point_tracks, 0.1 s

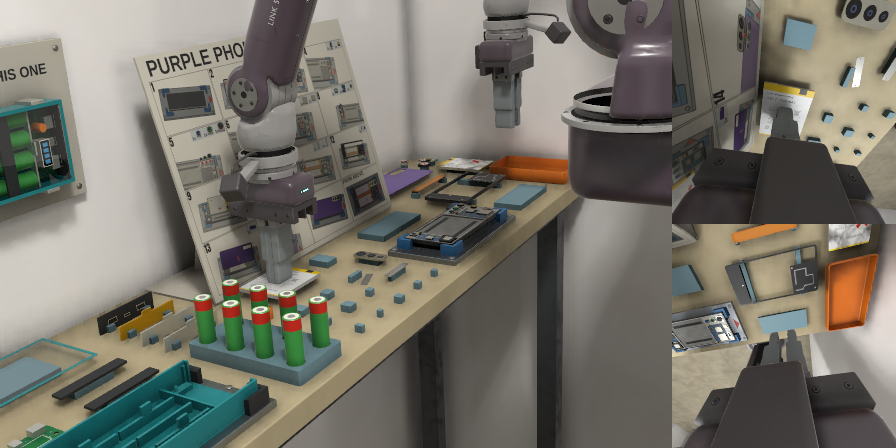R 266 -163 1302, 8 95 30, 56 -29 78, 12. L -69 58 1032, 7 95 31, 84 12 -54, 0. Base. Camera 394, -7 -95 -31
0: (505.8, 38.8, 1.266)
1: (502.8, 119.7, 1.290)
2: (511.0, 115.7, 1.315)
10: (269.4, 175.5, 0.994)
11: (284.9, 271.2, 1.027)
12: (271.9, 268.7, 1.037)
base: (0.000, 0.000, 0.000)

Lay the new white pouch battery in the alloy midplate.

0: (505.3, 39.0, 1.266)
1: (502.4, 119.8, 1.290)
2: (510.5, 115.8, 1.315)
10: (271.3, 178.0, 0.993)
11: (287.1, 273.6, 1.026)
12: (274.0, 271.2, 1.037)
